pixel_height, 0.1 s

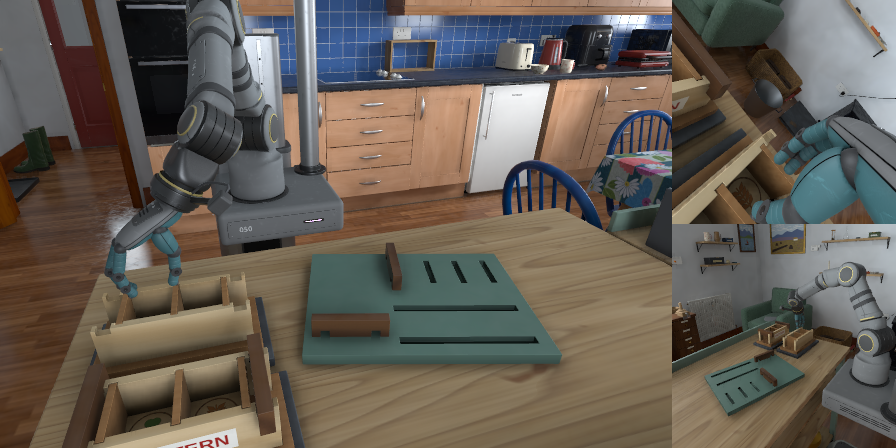R -248 315 453, 1 100 -1, -91 1 -41, 38, tips 12 14 105, 18 64 105, 3 65 105. Base. Camera 444, 0 45 89, 100 0 0

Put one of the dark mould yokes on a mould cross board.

R200280128500466500499t500500500i500500500m500500500 B500500500
